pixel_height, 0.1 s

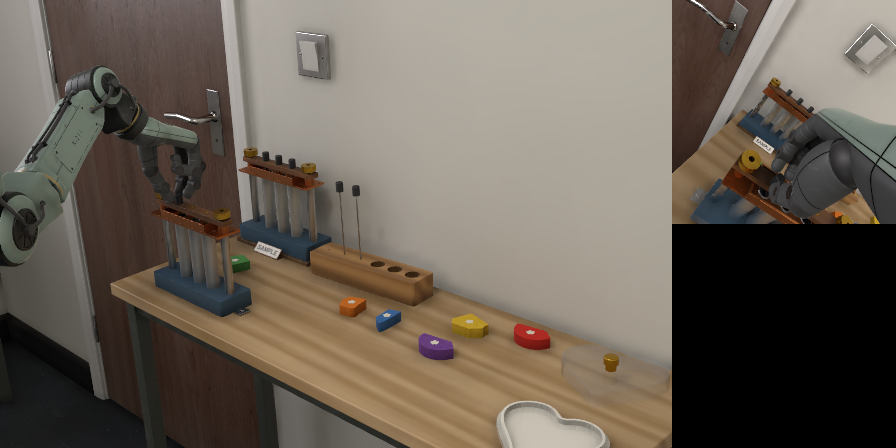R -320 552 1635, 7 100 7, 71 -10 69, 12, tips 20 41 148, 31 71 149, 7 72 149, -14 51 70. Base. Camera 749, -2 36 93, 100 5 0

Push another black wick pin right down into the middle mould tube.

R178175224500500500503t500498500i500501501m501501500r500498508 B500500500
